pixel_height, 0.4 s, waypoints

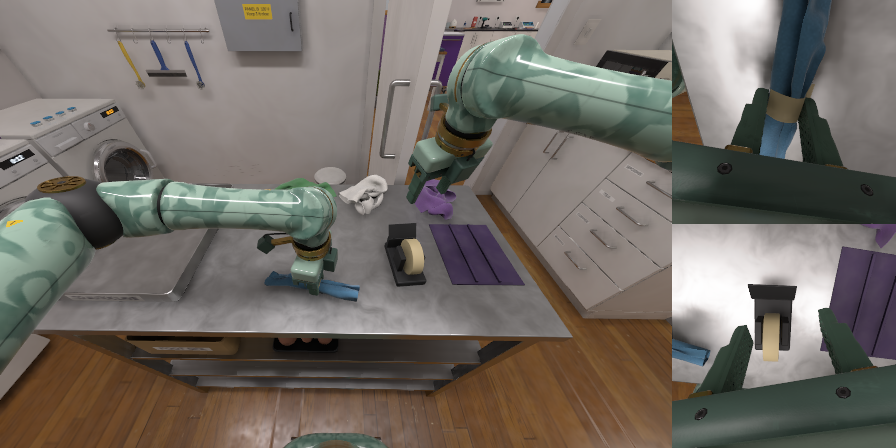R 182 270 360, -1 97 25, 94 -8 34, 60. L -43 444 259, 0 100 -2, 22 2 97, 28. Base. Head 0 45. Camera 477, 0 71 71, 100 0 0

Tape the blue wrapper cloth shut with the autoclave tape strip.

R427191207 L316277041500500500496 B500500500 E500500
